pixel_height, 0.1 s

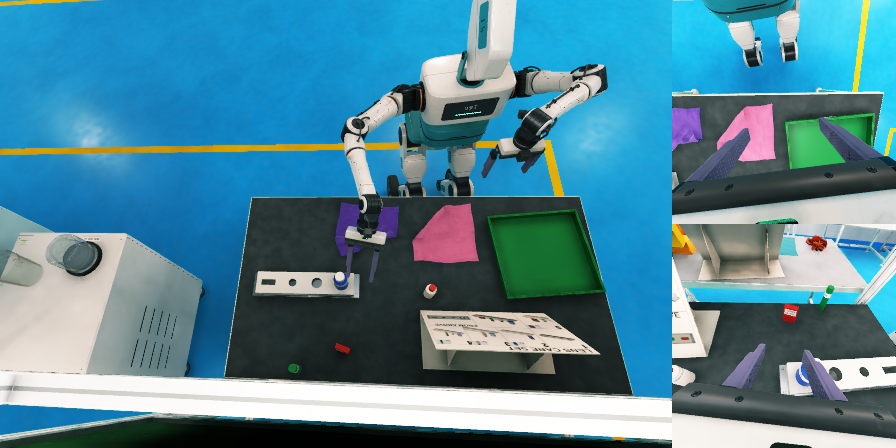R -12 1192 338, -16 70 -69, -97 1 23, 69. L 504 1106 677, 0 100 0, 100 0 9, 128. Base. Camera 1375, -7 91 41, 100 8 0

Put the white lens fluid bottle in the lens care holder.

R377276186497500501497 L504170270 B500500500
